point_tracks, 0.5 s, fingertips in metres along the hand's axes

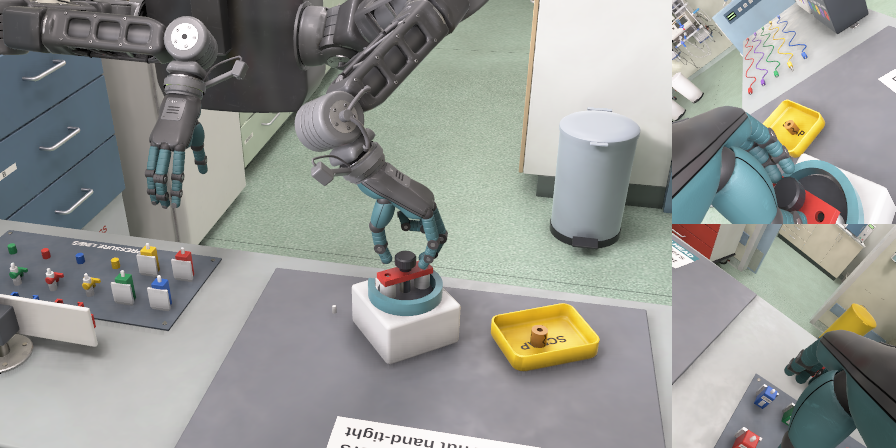R -238 -66 1271, 3 86 50, -27 49 -83, 96, tips 15 -12 123, 21 106 124, 4 106 125, -13 107 122. L 99 45 1119, 3 86 50, -99 -5 15, 36, tips 15 -21 124, 24 -72 125, 6 -72 126, -10 -40 66. Camera 753, -3 -86 -50
0: (176.9, 112.5, 1.210)
1: (201.6, 166.5, 1.319)
2: (170.9, 199.0, 1.223)
3 thumb: (0.015, -0.012, 0.123)
4 index: (0.021, 0.106, 0.124)
5 middle: (0.004, 0.106, 0.125)
6 ring: (-0.013, 0.107, 0.122)
10: (405.6, 179.4, 1.059)
11: (384.7, 254.0, 1.123)
12: (424.7, 256.1, 1.115)
13 thumb: (0.015, -0.021, 0.124)
14 index: (0.024, -0.072, 0.125)
15 middle: (0.006, -0.072, 0.126)
16 ring: (-0.010, -0.040, 0.066)

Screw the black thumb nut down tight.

0: (176.8, 112.4, 1.210)
1: (201.6, 166.5, 1.319)
2: (170.9, 199.0, 1.223)
10: (404.8, 179.0, 1.058)
11: (392.6, 260.0, 1.107)
12: (415.4, 249.4, 1.129)
13 thumb: (0.015, -0.029, 0.124)
14 index: (0.024, -0.064, 0.125)
15 middle: (0.007, -0.067, 0.125)
